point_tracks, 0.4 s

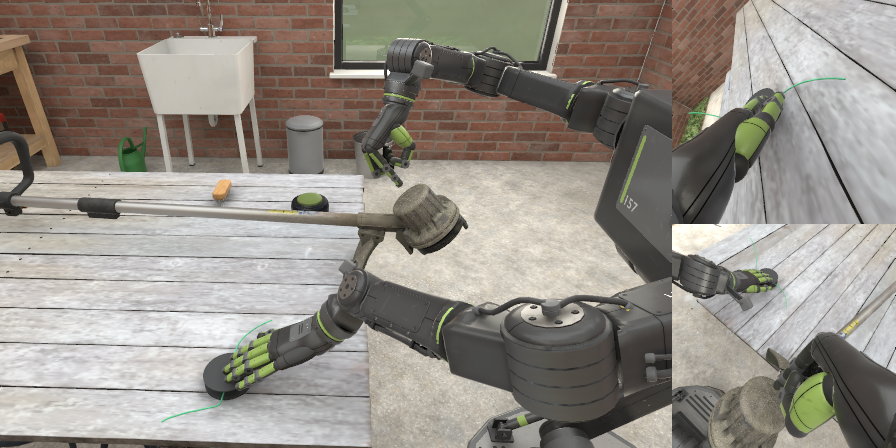R 117 -82 853, 40 88 25, -91 42 -4, 0, tips 21 44 81, 18 48 125, 6 44 74, -10 40 66, -22 39 60. L -75 257 773, -6 85 53, 100 5 4, 31, tips 55 -104 74, 27 -145 95, 4 -154 101, -18 -146 95, -40 -124 84. Camera 620, 0 -85 -52
0: (373.4, 119.2, 0.823)
1: (402.0, 177.1, 0.853)
2: (392.4, 181.5, 0.853)
3: (0.021, 0.044, 0.081)
4: (0.018, 0.048, 0.125)
5: (0.006, 0.044, 0.074)
6: (-0.010, 0.040, 0.066)
7: (-0.022, 0.039, 0.060)
10: (292.3, 322.3, 0.709)
11: (306.1, 374.4, 0.774)
12: (276.3, 373.3, 0.772)
13: (0.055, -0.104, 0.074)
14: (0.027, -0.145, 0.095)
15: (0.004, -0.154, 0.101)
16: (-0.018, -0.146, 0.095)
17: (-0.040, -0.124, 0.084)

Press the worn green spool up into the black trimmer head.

0: (372.7, 119.6, 0.823)
1: (401.5, 177.4, 0.854)
2: (391.9, 181.8, 0.853)
3: (0.021, 0.045, 0.081)
4: (0.017, 0.048, 0.125)
10: (291.1, 322.0, 0.708)
11: (305.7, 374.0, 0.773)
12: (276.6, 373.3, 0.771)
13: (0.056, -0.104, 0.075)
14: (0.027, -0.142, 0.098)
15: (0.004, -0.153, 0.102)
16: (-0.018, -0.144, 0.099)
17: (-0.040, -0.125, 0.084)
